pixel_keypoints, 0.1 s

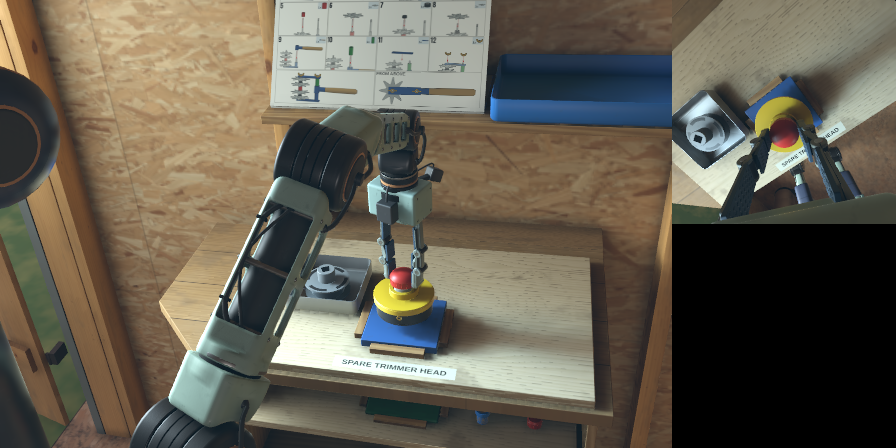R 122 84 1367, 8 85 53, 80 26 -54, 45. Camera 940, -8 -85 -52

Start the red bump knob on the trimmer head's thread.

R563486501557560503575580500
